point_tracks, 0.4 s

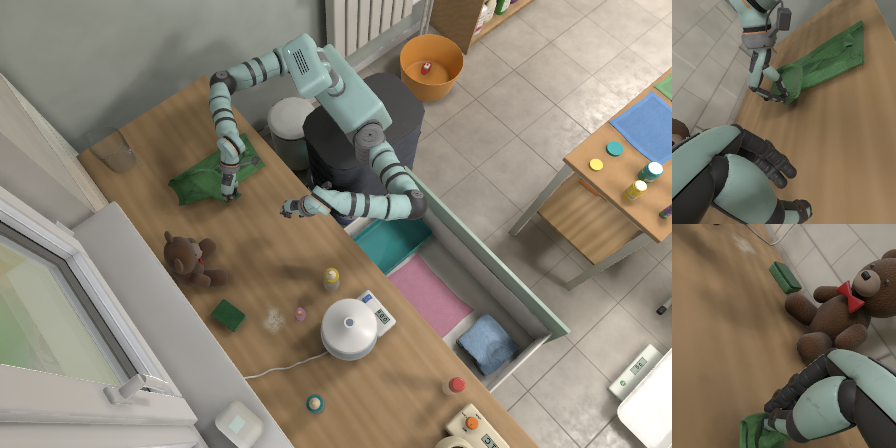R -351 -94 1732, 1 37 93, -32 88 -35, 0, tips 13 32 105, 18 42 105, 4 40 105. L -132 -31 1638, 1 37 93, 98 18 -9, 23, tips 13 -22 104, 17 -57 105, 3 -57 106. Base. Camera 1883, -1 -38 -93
0: (225.3, 179.7, 1.620)
1: (233.9, 193.0, 1.735)
2: (231.6, 198.1, 1.728)
3: (0.013, 0.032, 0.105)
4: (0.018, 0.042, 0.105)
5: (0.004, 0.040, 0.105)
10: (290.9, 198.0, 1.527)
11: (300.7, 214.6, 1.637)
12: (288.0, 212.2, 1.640)
13: (0.013, -0.022, 0.104)
14: (0.017, -0.057, 0.105)
15: (0.003, -0.057, 0.106)
base: (0.000, 0.000, 0.000)

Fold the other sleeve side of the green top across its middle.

0: (229.7, 167.6, 1.625)
1: (238.4, 181.9, 1.739)
2: (235.5, 186.6, 1.733)
3: (0.018, 0.072, 0.079)
4: (0.015, 0.016, 0.089)
5: (0.005, 0.028, 0.097)
10: (290.9, 197.9, 1.527)
11: (300.8, 214.5, 1.636)
12: (288.0, 212.1, 1.640)
13: (0.013, -0.021, 0.105)
14: (0.018, -0.057, 0.105)
15: (0.003, -0.057, 0.105)
